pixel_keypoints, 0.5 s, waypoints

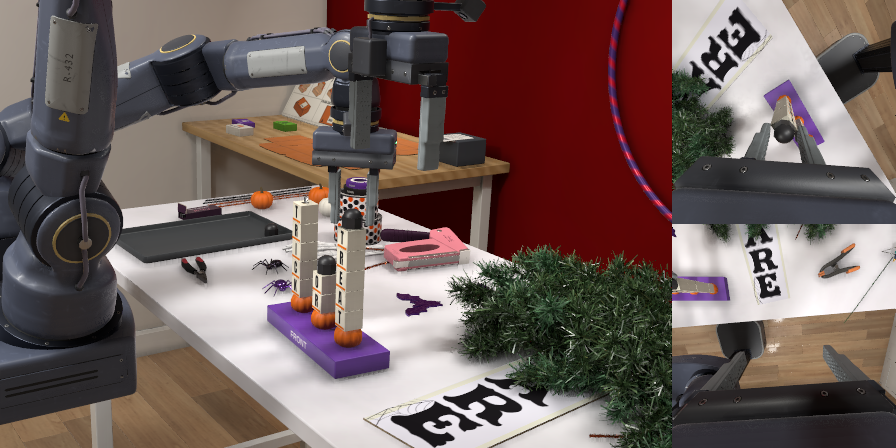R 59 -80 973, -3 96 27, 54 25 -80, 110. L 23 -13 1303, -3 96 27, -99 -7 14, 38. Base. Camera 571, 3 -96 -27

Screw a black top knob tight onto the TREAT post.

R561211500 L518359500504492479527479521 B500500500
